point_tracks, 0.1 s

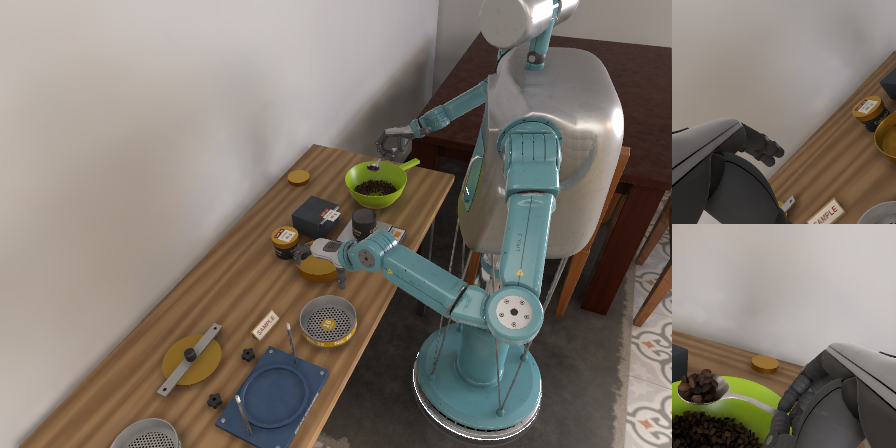R 169 -236 1703, -41 86 32, -82 -50 30, 0, tips 18 37 106, 19 55 109, 6 34 92. L -34 111 1144, -19 63 76, 82 53 -23, 96, tips 15 12 123, 21 -106 124, 4 -106 125. Base. Camera 1076, -6 -76 -65
0: (398.2, 124.3, 1.666)
1: (385.4, 157.1, 1.700)
2: (380.5, 154.5, 1.706)
3: (0.018, 0.037, 0.106)
4: (0.019, 0.055, 0.109)
5: (0.006, 0.034, 0.092)
10: (329.9, 239.7, 1.054)
11: (340.6, 283.9, 1.131)
12: (300.8, 256.8, 1.157)
13: (0.015, 0.012, 0.123)
14: (0.021, -0.106, 0.124)
15: (0.004, -0.106, 0.125)
base: (0.000, 0.000, 0.000)

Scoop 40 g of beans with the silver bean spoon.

0: (398.1, 124.2, 1.665)
1: (385.4, 157.0, 1.700)
2: (380.5, 154.4, 1.706)
3: (0.018, 0.039, 0.105)
4: (0.019, 0.052, 0.107)
